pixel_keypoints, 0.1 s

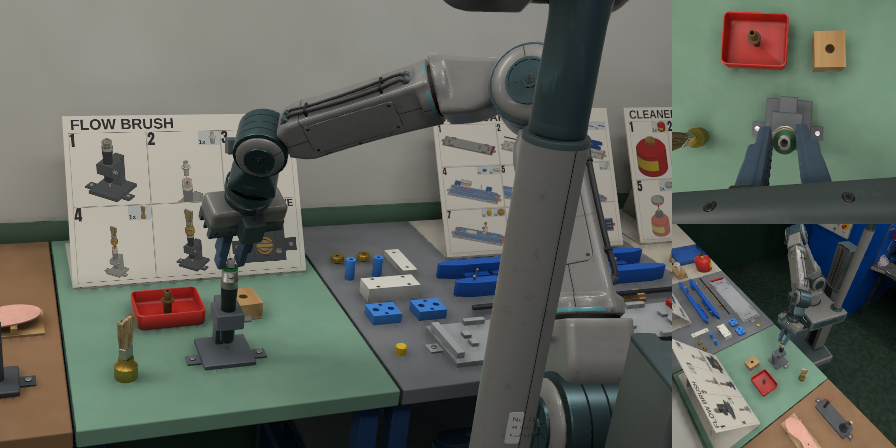R -155 50 1314, -27 69 67, 88 -11 47, 20. Base. Camera 730, 8 -92 -38

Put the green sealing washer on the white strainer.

R411462500378553498412545502
